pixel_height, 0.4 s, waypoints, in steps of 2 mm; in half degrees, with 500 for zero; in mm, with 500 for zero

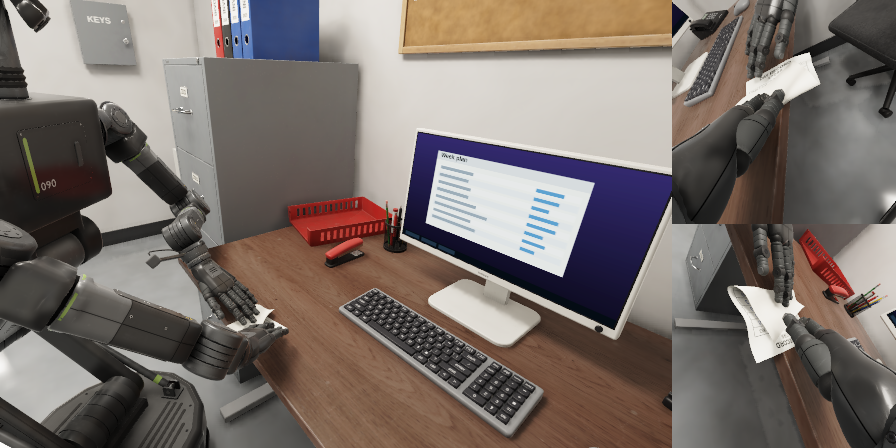R -155 565 548, 13 98 14, 12 -15 98, 30, tips 56 104 75, 27 144 97, 4 153 102, -17 142 101, -40 123 85. L -285 566 724, -1 100 -4, -89 1 45, 30, tips 55 -104 74, 27 -143 97, 5 -154 102, -18 -146 97, -40 -123 85. Camera 1285, 1 39 92, 100 -2 0

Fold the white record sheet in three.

R256375351494501496500t500500500i500500500m500499501r499503496l500500500 L216315359500500501498t500500500i500500500m499503503r500499499l500500500
